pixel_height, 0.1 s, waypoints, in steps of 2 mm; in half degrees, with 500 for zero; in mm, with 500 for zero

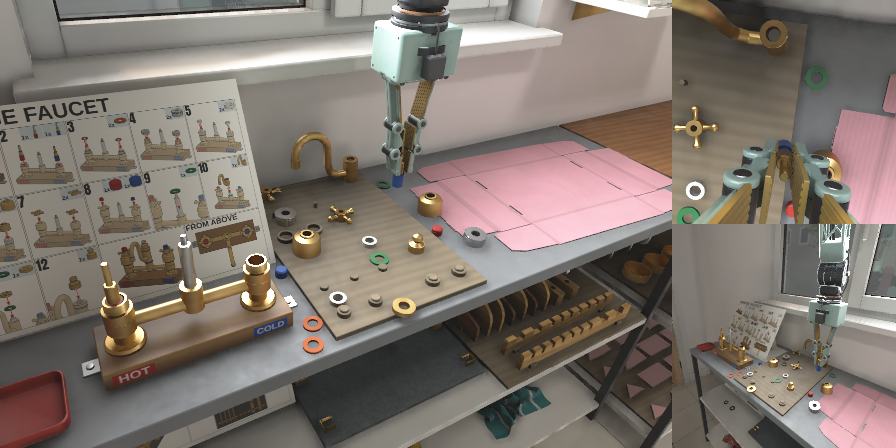R 139 412 827, 0 100 2, 88 -1 48, 13. Camera 1303, 3 56 83, 100 -5 0

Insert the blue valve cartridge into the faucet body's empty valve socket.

R370165459498500500495
